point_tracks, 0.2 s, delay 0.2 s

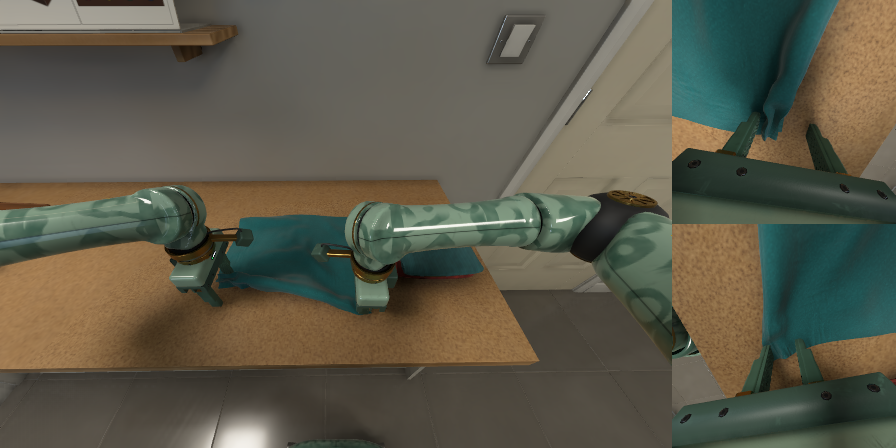R 55 153 455, -2 69 72, 0 -72 69, 30. L -242 130 475, 0 70 71, 1 71 -70, 62. Base. Head 0 46. Camera 1267, 0 -70 -72
0: (369.6, 265.8, 0.368)
1: (362.9, 310.9, 0.437)
2: (361.0, 287.3, 0.472)
10: (195.6, 249.6, 0.389)
11: (213.8, 303.0, 0.447)
12: (227.1, 268.0, 0.504)
base: (0.000, 0.000, 0.000)
head: (0.001, 0.799)

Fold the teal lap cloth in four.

0: (369.9, 269.0, 0.365)
1: (363.3, 316.0, 0.431)
2: (361.0, 288.4, 0.471)
10: (193.6, 253.9, 0.383)
11: (210.9, 311.0, 0.435)
12: (226.9, 269.0, 0.502)
